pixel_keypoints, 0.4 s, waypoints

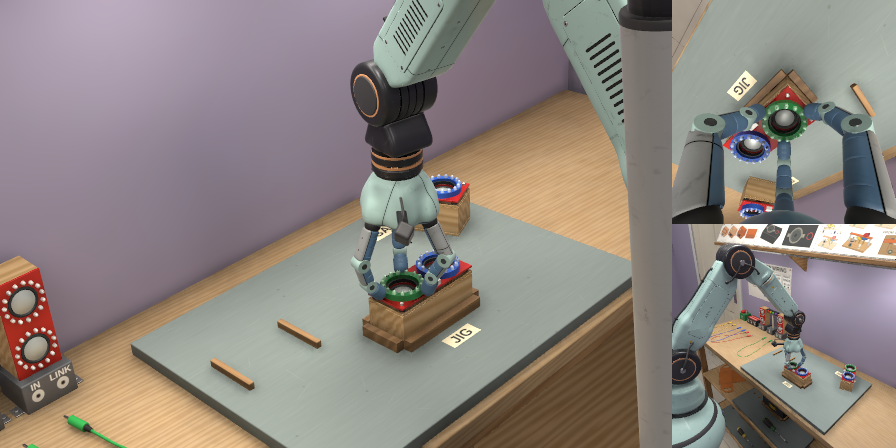R 82 67 1272, 7 87 49, -87 -18 46, 51, tips 0 -32 146, 29 17 147, -29 17 147. Base. Camera 1628, -8 -87 -48

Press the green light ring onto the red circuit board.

R561461503586596506546582500t500522491i472484486m529485486 B500500500
